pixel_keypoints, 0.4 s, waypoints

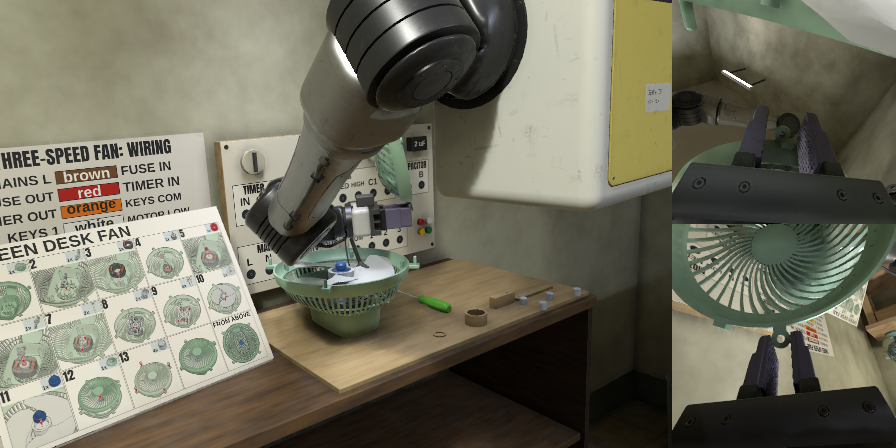R 67 -320 1060, -47 86 18, -1 20 -98, 17. L 136 -18 1117, 99 -10 -4, 2 -19 98, 32. Base. Camera 431, -6 -98 -20

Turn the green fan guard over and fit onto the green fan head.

R565158500534246498535244503 L512492500570480500573487500 B500500500
